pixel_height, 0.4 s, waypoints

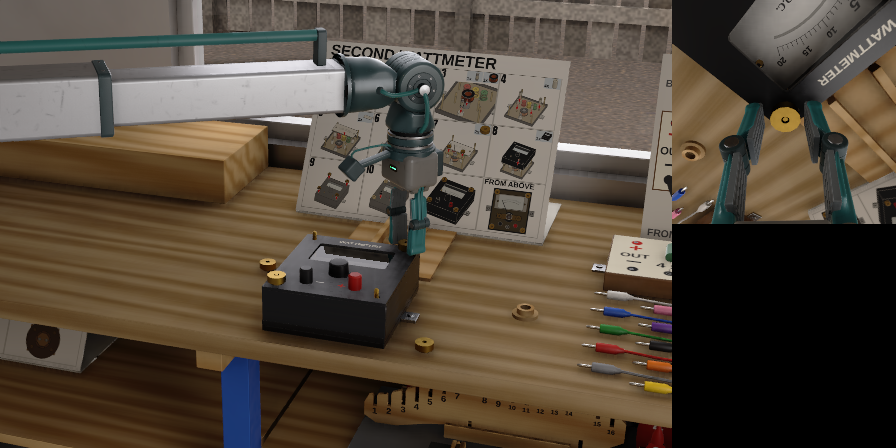R 104 616 1460, 0 100 0, -50 0 87, 34. Base. Camera 702, 0 38 93, 100 -1 0

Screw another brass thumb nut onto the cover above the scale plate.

R406238085500451500500 B500500500
